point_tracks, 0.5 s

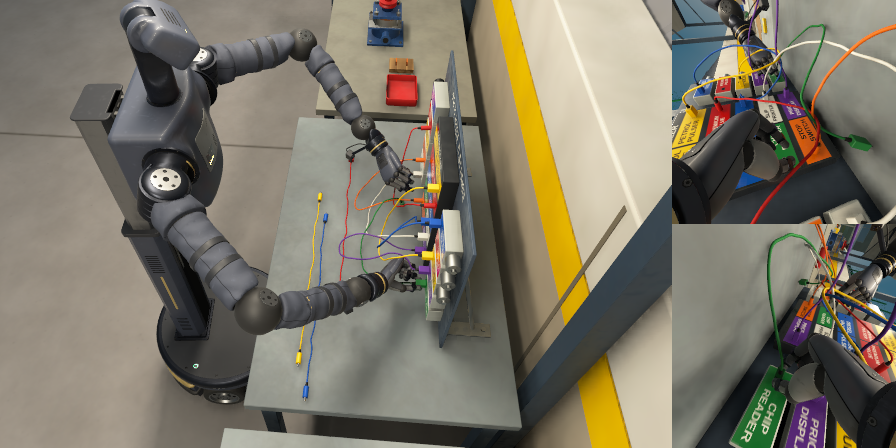R 222 161 1386, 90 32 31, 4 -74 67, 4, tips 17 34 124, 16 61 126, 6 45 63, -10 43 56, -22 42 51. L 223 -118 1531, 82 41 40, 9 -78 62, 6, tips 15 -32 124, 15 -61 126, 7 -44 74, -10 -40 66, -22 -39 59. Base. Camera 1260, 0 -62 -78
0: (377.9, 269.0, 1.349)
1: (416.5, 285.4, 1.378)
2: (415.9, 278.3, 1.394)
3: (0.017, 0.034, 0.124)
4: (0.016, 0.061, 0.126)
5: (0.006, 0.045, 0.063)
6: (-0.010, 0.043, 0.056)
7: (-0.022, 0.042, 0.051)
10: (377.8, 165.8, 1.482)
11: (408.9, 180.9, 1.539)
12: (409.0, 187.1, 1.523)
13: (0.015, -0.032, 0.124)
14: (0.015, -0.061, 0.126)
15: (0.007, -0.044, 0.074)
16: (-0.010, -0.040, 0.066)
17: (-0.022, -0.039, 0.059)
base: (0.000, 0.000, 0.000)

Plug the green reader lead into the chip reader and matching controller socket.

0: (379.7, 269.1, 1.348)
1: (418.3, 285.0, 1.378)
2: (417.8, 279.0, 1.391)
3: (0.019, 0.070, 0.107)
4: (0.023, 0.025, 0.107)
7: (-0.021, 0.042, 0.051)
10: (379.1, 166.1, 1.479)
11: (410.3, 182.0, 1.533)
12: (410.3, 186.8, 1.521)
13: (0.015, -0.040, 0.124)
14: (0.017, -0.051, 0.125)
15: (0.007, -0.044, 0.075)
16: (-0.010, -0.041, 0.066)
17: (-0.021, -0.040, 0.059)
